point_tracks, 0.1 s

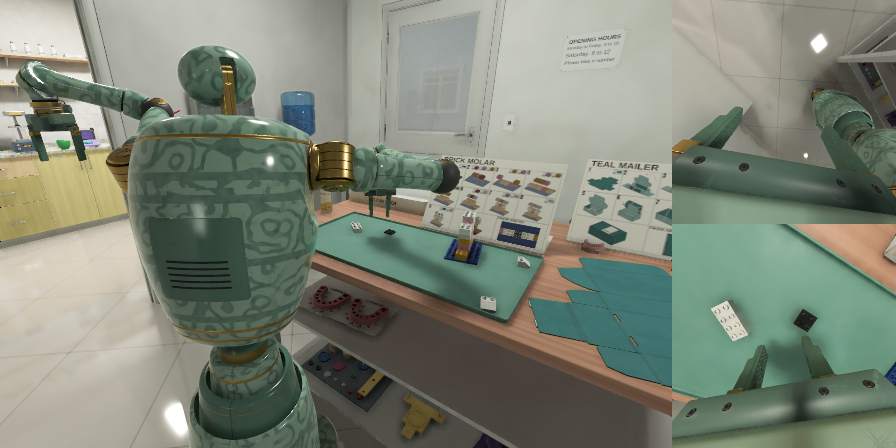R 159 -38 1162, 3 94 34, 100 -1 -4, 48. L -811 -199 939, 2 94 34, 100 0 -7, 110. Base. Camera 453, -2 -94 -34
0: (379.0, 180.3, 1.122)
1: (369.1, 212.7, 1.164)
2: (387.7, 212.5, 1.161)
10: (48.3, 113.0, 0.898)
11: (82.3, 155.6, 0.934)
12: (41.3, 156.1, 0.943)
base: (0.000, 0.000, 0.000)

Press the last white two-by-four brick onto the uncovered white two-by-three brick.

0: (366.6, 184.6, 1.147)
1: (357.3, 216.2, 1.188)
2: (375.3, 215.5, 1.190)
10: (48.2, 113.0, 0.898)
11: (82.2, 155.6, 0.934)
12: (41.2, 156.1, 0.943)
